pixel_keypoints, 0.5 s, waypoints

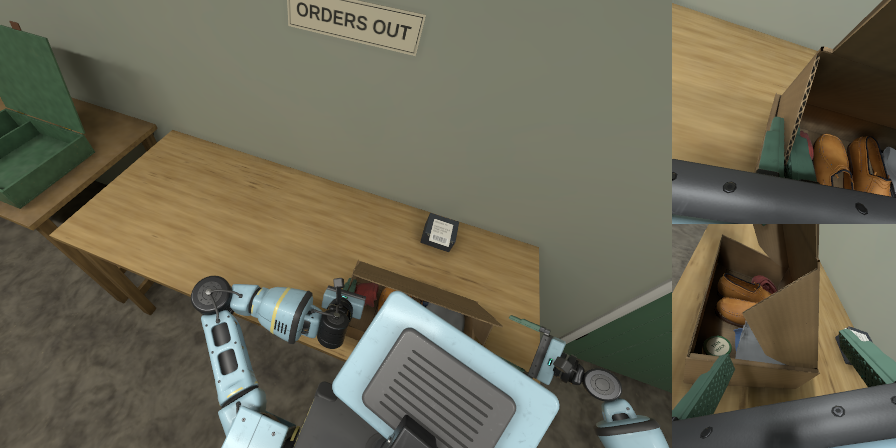R 468 315 886, -72 -28 64, 31 -95 -7, 108. L 47 180 979, 26 -37 89, 95 25 -17, 3. Base. Camera 1071, 6 -60 -79

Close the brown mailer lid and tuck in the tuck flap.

R699691521643689519659625520 L505621502519588502509584503 B500500500
